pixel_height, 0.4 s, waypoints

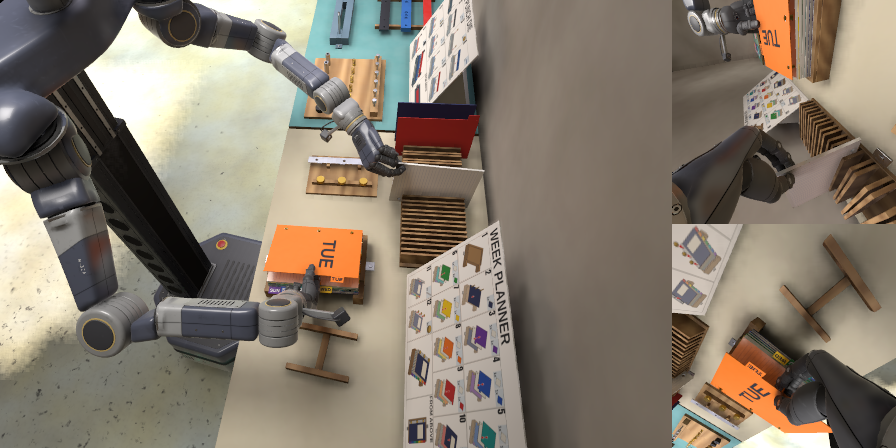R -92 841 426, 10 23 97, 0 97 -23, 0, tips 15 40 123, 24 52 125, 6 51 125, -10 43 56, -22 42 51. L 117 802 684, 86 50 -9, 10 0 99, 0, tips 15 -38 124, 24 -53 125, 7 -53 125, -10 -41 65, -21 -40 59. Base. Camera 956, -4 84 55, 100 5 0

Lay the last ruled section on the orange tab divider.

R311272111500499500500t502518492i498492496m499490494r500500500l501499501 L401140246500500500499t503473487i498511495m498514492r500500496l501499496 B500500500
